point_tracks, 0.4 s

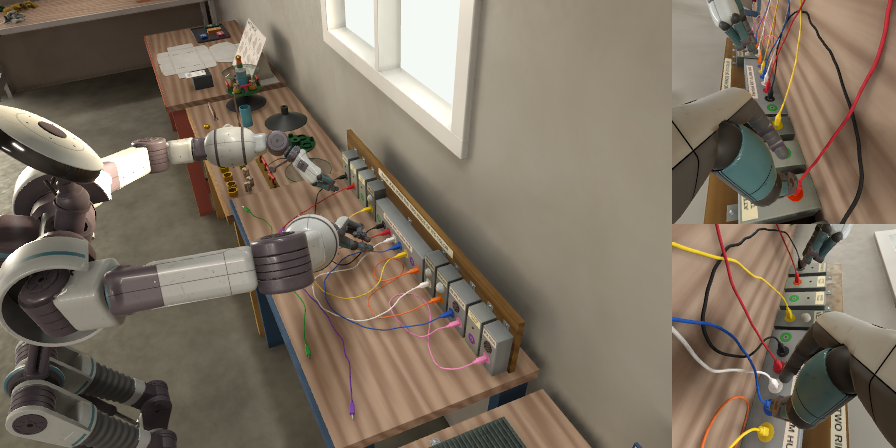R 98 59 1729, 82 38 43, -10 -63 77, 9, tips 21 37 153, 23 80 155, 9 54 91. L -14 -147 2026, 74 31 60, -40 -51 76, 9, tips 21 -37 153, 23 -80 155, 9 -53 88. Base. Camera 1194, -7 -79 -61
0: (335.0, 227.2, 1.678)
1: (366.6, 244.7, 1.718)
2: (365.3, 238.6, 1.740)
3: (0.021, 0.037, 0.153)
4: (0.023, 0.080, 0.155)
5: (0.009, 0.054, 0.091)
10: (306.4, 171.7, 1.954)
11: (329.7, 181.8, 2.037)
12: (332.8, 185.4, 2.015)
13: (0.021, -0.037, 0.153)
14: (0.023, -0.080, 0.155)
15: (0.009, -0.053, 0.088)
base: (0.000, 0.000, 0.000)

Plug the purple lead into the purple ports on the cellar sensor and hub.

0: (331.8, 241.2, 1.629)
1: (363.1, 265.4, 1.646)
2: (364.6, 258.7, 1.668)
3: (0.022, 0.038, 0.153)
5: (0.008, 0.054, 0.093)
10: (297.6, 178.9, 1.921)
11: (319.7, 187.0, 2.013)
12: (323.9, 190.3, 1.992)
13: (0.022, -0.037, 0.153)
15: (0.008, -0.054, 0.092)
